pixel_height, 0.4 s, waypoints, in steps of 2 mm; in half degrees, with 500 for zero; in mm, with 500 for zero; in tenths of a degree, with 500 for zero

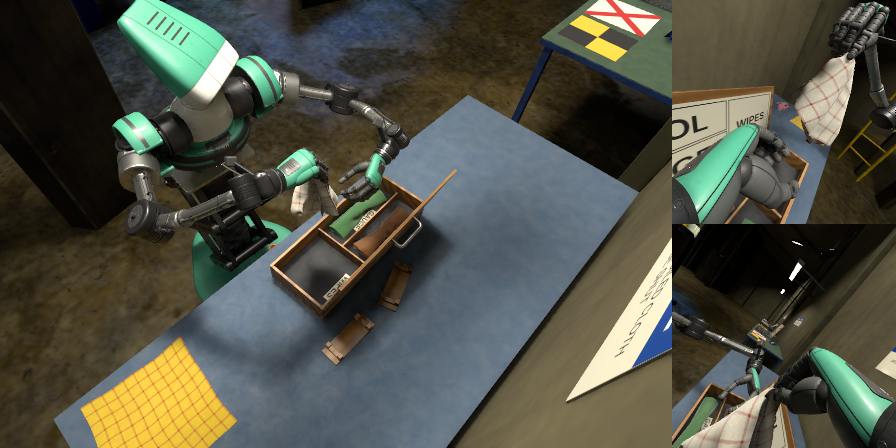R -35 793 698, 43 82 38, 61 -57 55, 0, tips 17 43 125, 22 53 127, 5 44 123, -12 47 121, -28 49 109. L 44 984 813, -86 49 -16, -14 7 99, 35, tips 15 -22 125, 21 -71 126, 4 -72 126, -12 -73 121, -27 -74 109. Base. Camera 2069, 2 82 57, 100 -2 0

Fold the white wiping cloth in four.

R315173637500492500500t504540476i496473487m500493495r500500500l501500500 L342189545512494527501t500500500i500500500m500500500r500500500l500500500
